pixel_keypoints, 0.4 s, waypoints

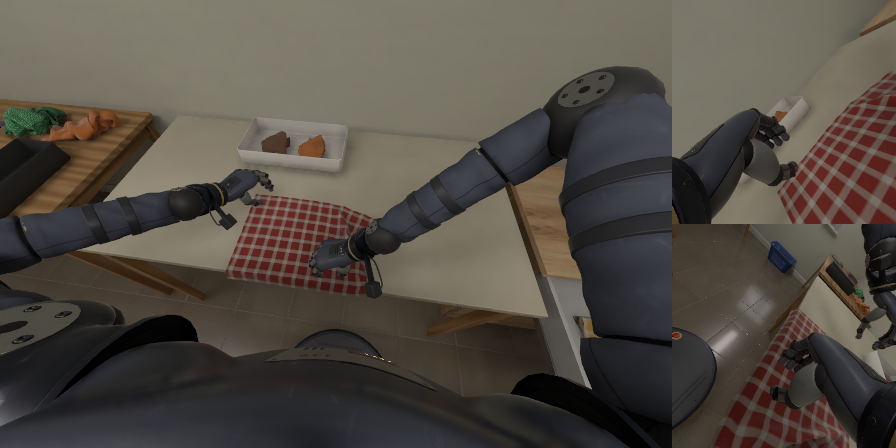R -14 133 604, -2 53 85, -100 -6 2, 34, tips 15 22 125, 21 72 125, 4 72 125, -13 72 121, -27 74 109. L -216 -87 671, 24 19 95, -53 85 -4, 34, tips 15 -22 124, 21 -72 125, 4 -71 125, -13 -73 122, -28 -74 109. Base. Head 8 58. Camera 1461, 0 -53 -85

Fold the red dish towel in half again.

R477541515492570511469567514t500500500i500501500m500500500r500500500l500500500 L442411565448454545465439547t500500500i500501500m500500500r500499500l500500500 B500500500
